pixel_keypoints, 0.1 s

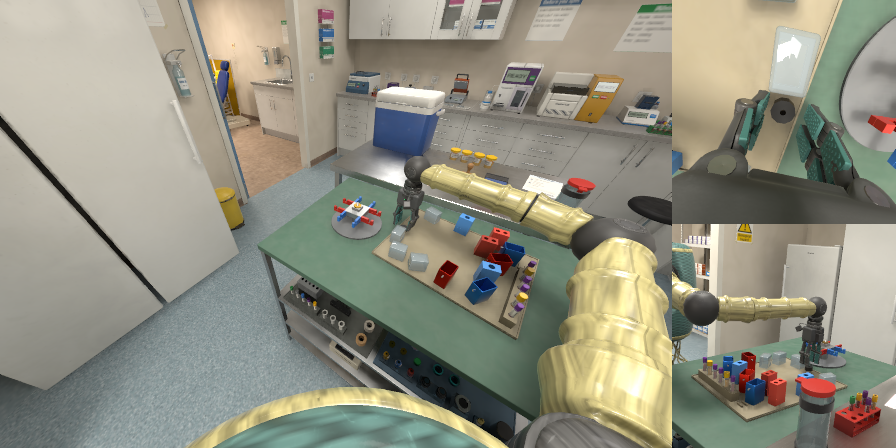R 279 -10 914, 0 77 63, -74 -42 52, 48. Base. Head -12 40. Camera 638, 0 -77 -64

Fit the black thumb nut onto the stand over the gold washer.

R572465516573506515559496515 B500500500 E500500
